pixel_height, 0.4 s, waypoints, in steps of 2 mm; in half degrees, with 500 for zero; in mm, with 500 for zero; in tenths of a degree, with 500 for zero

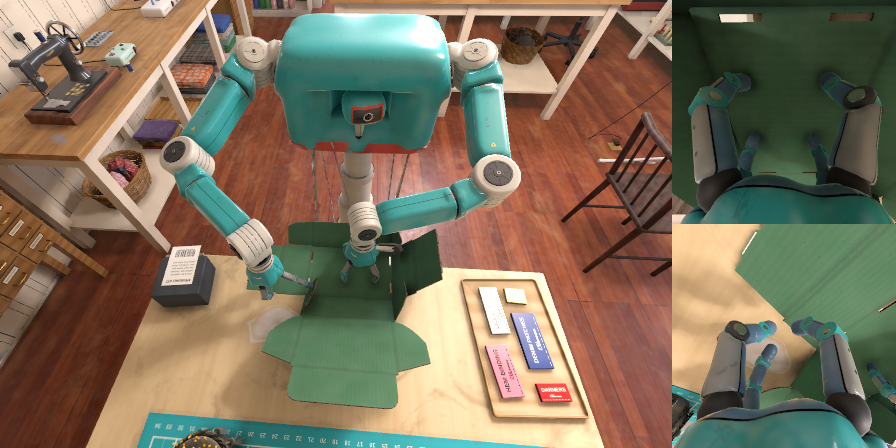R -180 731 334, 1 100 1, 100 -1 -8, 106, tips 0 -20 123, 20 0 123, 0 99 105, -20 0 123. L 50 768 403, 0 100 0, 64 0 -76, 95, tips 0 55 124, 53 0 123, 0 -53 124, -52 0 123. Base. Camera 1683, -2 81 58, 100 2 0

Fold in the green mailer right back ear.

R272285476500500500501t500500500i500500500m500500500r500500500 L360268452500499499516t500504500i513500499m500489499r488500499 B500500500
